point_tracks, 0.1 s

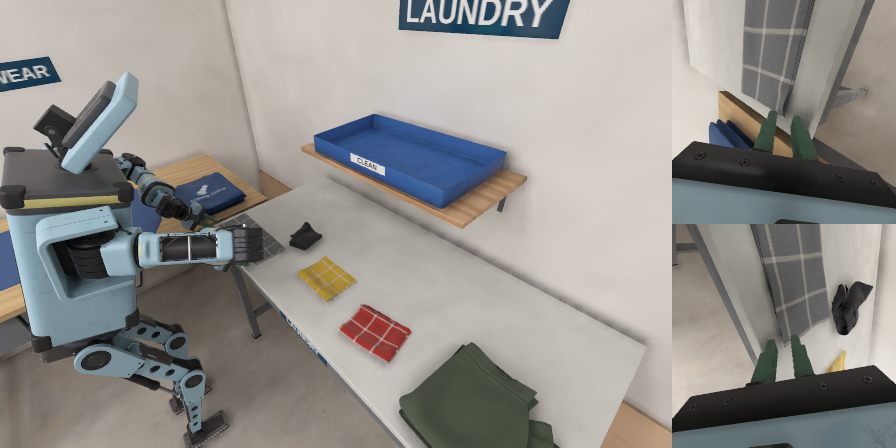R -338 138 1249, 58 29 76, 52 -85 -7, 20. L -546 -3 1456, 58 31 75, -53 85 6, 21. Base. Camera 860, -6 -80 -59
0: (219.6, 252.2, 1.158)
1: (243.7, 263.7, 1.251)
2: (249.0, 254.8, 1.248)
10: (187.3, 213.4, 1.366)
11: (209.8, 226.3, 1.458)
12: (214.5, 218.5, 1.455)
base: (0.000, 0.000, 0.000)

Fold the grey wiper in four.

0: (218.2, 249.9, 1.151)
1: (241.3, 263.5, 1.243)
2: (247.7, 253.6, 1.241)
10: (186.0, 211.6, 1.359)
11: (207.7, 226.0, 1.451)
12: (213.2, 217.5, 1.449)
